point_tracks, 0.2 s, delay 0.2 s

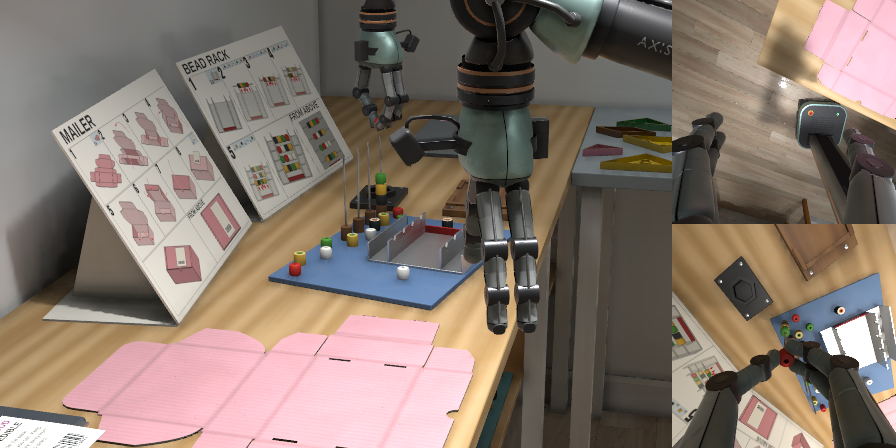R 70 -171 1831, 2 95 31, 66 22 -71, 4, tips 0 -11 145, 12 10 146, -12 12 146. L 128 44 918, 2 95 32, -8 -32 95, 126, tips 0 75 145, 12 -74 147, -12 -74 147. Base. Camera 599, -2 -95 -32
0: (377.2, 44.9, 1.793)
1: (372.8, 117.1, 1.840)
2: (383.2, 119.4, 1.822)
3: (0.000, -0.011, 0.145)
4: (0.012, 0.010, 0.146)
5: (-0.012, 0.012, 0.146)
10: (493.6, 134.7, 0.880)
11: (472.9, 247.1, 0.987)
12: (511.1, 311.9, 0.849)
13: (0.000, 0.075, 0.145)
14: (0.012, -0.074, 0.147)
15: (-0.012, -0.074, 0.147)
base: (0.000, 0.000, 0.000)

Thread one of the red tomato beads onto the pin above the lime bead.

0: (378.3, 58.1, 1.801)
1: (374.3, 129.7, 1.847)
2: (382.8, 131.8, 1.832)
3: (0.000, -0.004, 0.142)
4: (0.012, 0.006, 0.144)
5: (-0.012, 0.008, 0.145)
10: (493.8, 134.5, 0.880)
11: (473.0, 246.8, 0.987)
12: (511.3, 311.7, 0.849)
